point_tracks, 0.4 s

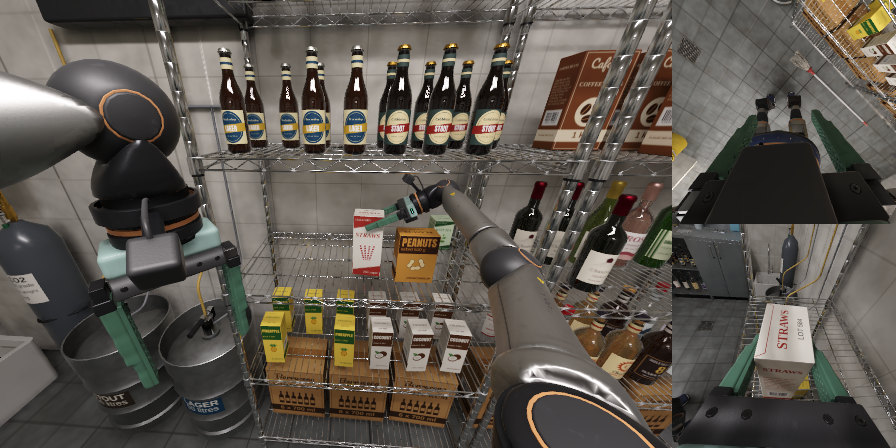R 104 -5 701, -87 37 33, 17 -41 90, 59. L -151 134 252, 0 92 40, 75 -27 61, 80. Camera 473, 0 -92 -40
0: (406.7, 206.2, 0.662)
1: (368.4, 227.0, 0.666)
2: (369.3, 216.5, 0.737)
10: (166.9, 250.2, 0.204)
11: (243.8, 320.3, 0.282)
12: (142.1, 374.4, 0.222)

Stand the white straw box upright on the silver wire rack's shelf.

0: (394.2, 207.7, 0.666)
1: (354.3, 224.1, 0.679)
2: (358.7, 214.5, 0.746)
10: (166.5, 250.4, 0.203)
11: (243.7, 320.4, 0.282)
12: (141.8, 374.8, 0.221)
